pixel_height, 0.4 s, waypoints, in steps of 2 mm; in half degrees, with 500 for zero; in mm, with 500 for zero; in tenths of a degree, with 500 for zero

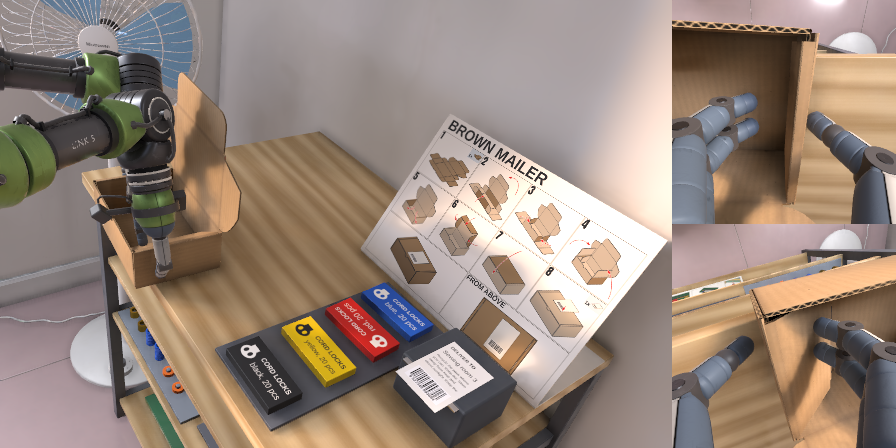R -200 599 741, -7 96 27, -47 -27 84, 50, tips 0 -34 146, 12 32 147, -12 32 147. L -288 595 924, 0 100 0, -51 0 86, 40, tips 0 27 146, 12 -30 148, -12 -29 148. Base. Camera 1433, 9 56 83, 99 -15 0

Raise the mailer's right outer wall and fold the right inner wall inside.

R155262408487495493494t500506499i500496499m500497499 L131152454480496486494t500499500i500505498m500504499 B500500500
